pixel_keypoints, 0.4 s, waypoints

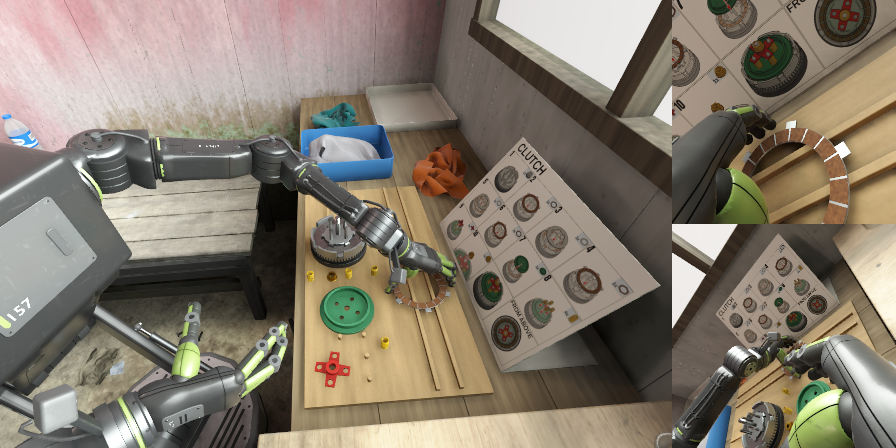R -132 130 453, 14 -60 79, 97 25 3, 96, tips 15 -12 123, 21 106 124, 4 106 125, -13 107 122, -28 104 102. L 194 147 785, 5 73 68, -99 13 -6, 96, tips 15 26 115, 22 -119 115, 4 -120 116, -13 -121 113, -28 -117 92. Base. Camera 1477, -4 -73 -69

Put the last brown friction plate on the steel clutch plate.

R359783500 L589542501t500498502i500504503m500505504r500505503l500504504 B500500500
